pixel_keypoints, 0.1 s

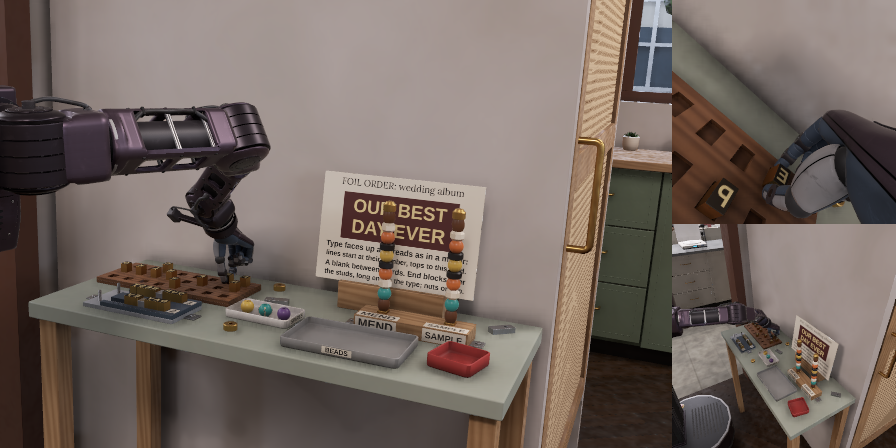R -212 102 1534, -5 98 21, 40 -18 90, 6, tips 13 26 104, 13 52 105, 5 37 61, -9 34 54, -18 33 49. Base. Camera 462, 5 -98 -21

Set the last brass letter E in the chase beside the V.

R393487500390577502394574498t502516494i503484494m500500497r500500497l501500499 B500500500
